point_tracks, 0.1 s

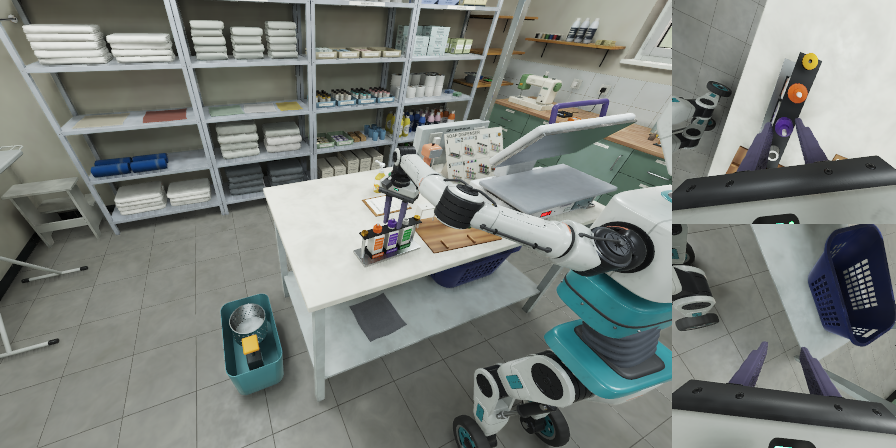R 1087 235 1191, -19 53 83, 19 -81 56, 60. L 209 -6 1030, -3 79 61, -81 -37 45, 42. Base. Camera 1610, 3 -79 -61
0: (619.6, 267.0, 1.092)
1: (593.6, 287.0, 1.169)
2: (587.6, 269.8, 1.213)
10: (397.0, 193.5, 0.957)
11: (384.2, 218.3, 1.044)
12: (399.4, 224.5, 1.016)
base: (0.000, 0.000, 0.000)

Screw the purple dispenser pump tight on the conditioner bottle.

10: (396.9, 193.6, 0.956)
11: (383.5, 219.1, 1.040)
12: (399.8, 223.9, 1.019)
